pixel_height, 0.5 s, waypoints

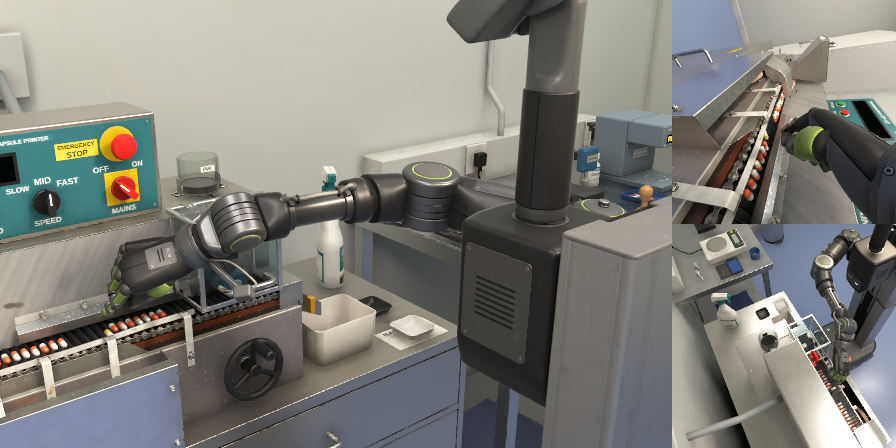R -305 459 972, -45 76 48, -84 -16 -52, 0, tips 23 68 101, 25 86 113, 6 50 71, -12 46 64, -26 44 58. Camera 671, 0 33 94, 100 1 0

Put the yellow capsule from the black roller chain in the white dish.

R124319184490504509500t500501499i500501500m500500500r500500500l500500499
